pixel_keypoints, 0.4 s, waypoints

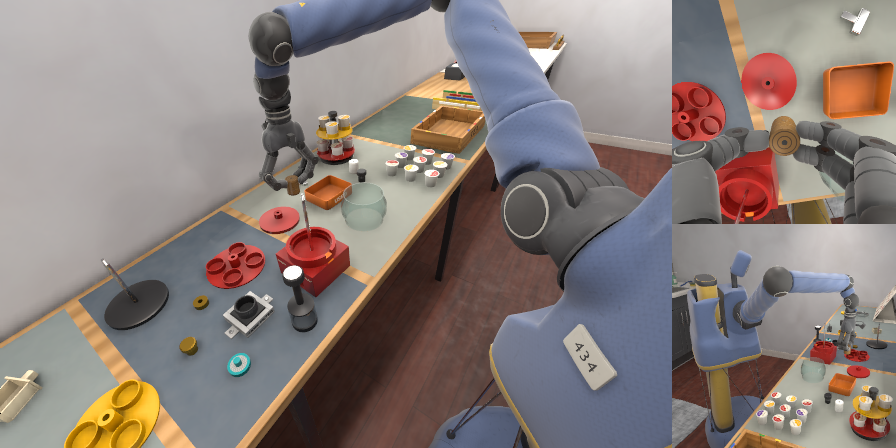R -121 -113 838, 8 77 63, 78 -45 44, 27, tips 0 -27 158, 15 23 160, -15 22 160. Base. Camera 579, -8 -77 -63

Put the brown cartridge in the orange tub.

R483355638484413632491407623t500505498i500494497m500495498 B500500500
